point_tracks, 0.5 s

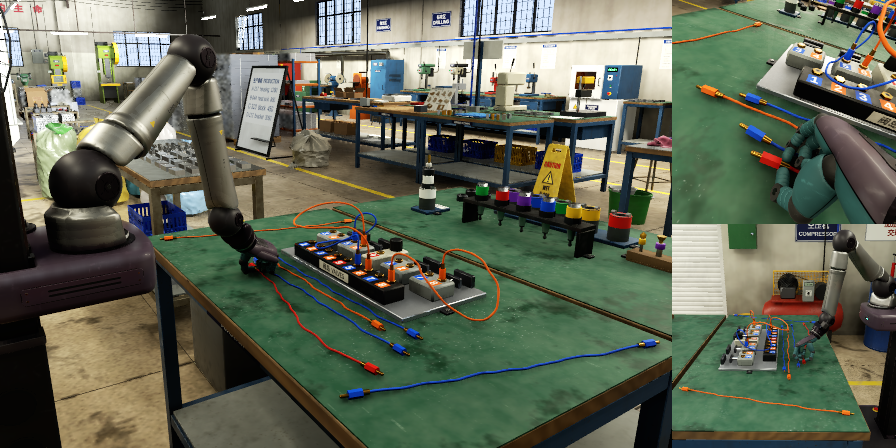R -207 126 1436, -22 79 58, 83 -16 53, 0, tips 18 34 105, 19 56 107, 6 43 72, -10 40 64, -21 39 58. Base. Camera 510, 0 -96 -27
0: (262.0, 235.9, 1.367)
1: (251.9, 272.4, 1.431)
2: (259.1, 270.8, 1.442)
3: (0.018, 0.034, 0.105)
4: (0.019, 0.056, 0.107)
5: (0.006, 0.043, 0.072)
6: (-0.010, 0.040, 0.064)
7: (-0.021, 0.039, 0.058)
base: (0.000, 0.000, 0.000)

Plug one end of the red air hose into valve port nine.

0: (261.9, 236.2, 1.367)
1: (251.8, 272.8, 1.431)
2: (258.8, 271.2, 1.441)
3: (0.018, 0.038, 0.105)
4: (0.019, 0.052, 0.106)
5: (0.006, 0.043, 0.066)
6: (-0.010, 0.040, 0.060)
7: (-0.020, 0.040, 0.054)
